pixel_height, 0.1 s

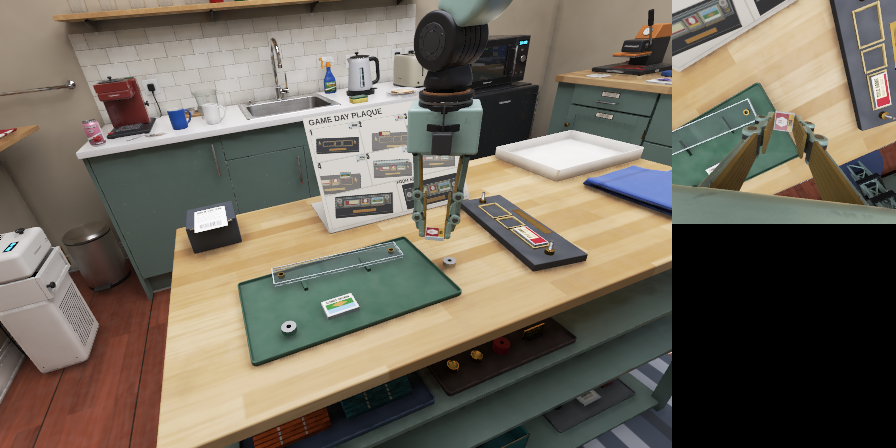R 174 374 618, -1 100 0, 96 1 -28, 37. Camera 464, -4 50 87, 100 9 0

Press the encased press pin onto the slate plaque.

R458215091499483499490
